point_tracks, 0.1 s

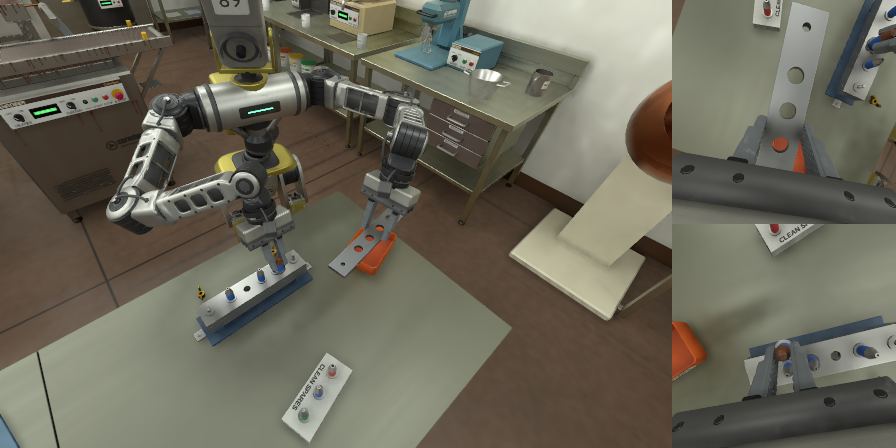R -134 88 721, 18 84 51, -78 43 -45, 16. L 91 12 704, -23 82 52, -77 -48 41, 43. Base. Camera 741, 4 -68 -73
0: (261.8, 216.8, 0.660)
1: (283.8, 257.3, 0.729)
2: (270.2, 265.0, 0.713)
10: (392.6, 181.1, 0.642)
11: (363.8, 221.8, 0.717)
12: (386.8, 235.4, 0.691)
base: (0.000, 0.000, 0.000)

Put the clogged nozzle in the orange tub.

0: (262.3, 216.4, 0.660)
1: (282.9, 257.7, 0.727)
2: (272.1, 263.8, 0.714)
10: (393.3, 180.5, 0.642)
11: (365.9, 222.2, 0.715)
12: (385.7, 233.8, 0.693)
base: (-0.002, 0.000, 0.083)
